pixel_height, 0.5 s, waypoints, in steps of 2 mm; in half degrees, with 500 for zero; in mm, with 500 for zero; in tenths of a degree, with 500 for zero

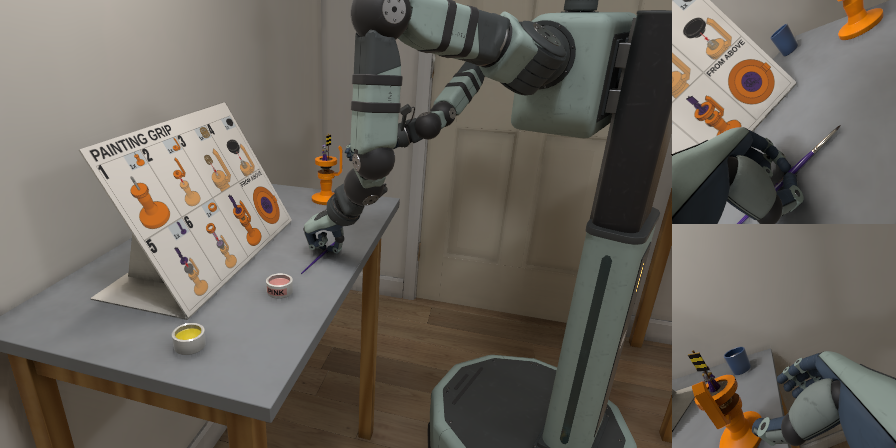R 55 353 1282, -69 44 -58, -63 2 77, 46, tips 13 10 105, 17 68 106, 3 68 105, -11 69 102. L -19 459 919, 7 99 15, 90 0 -44, 0, tips 15 -30 91, 16 -45 92, 6 -38 53, -9 -36 47. Base. Camera 1258, 0 40 92, 100 0 0

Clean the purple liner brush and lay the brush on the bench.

R367134474500500500501t500500500m500501500r500500500 L325247404500500499521t499516500i497482500m500502507r500502507 B501501501
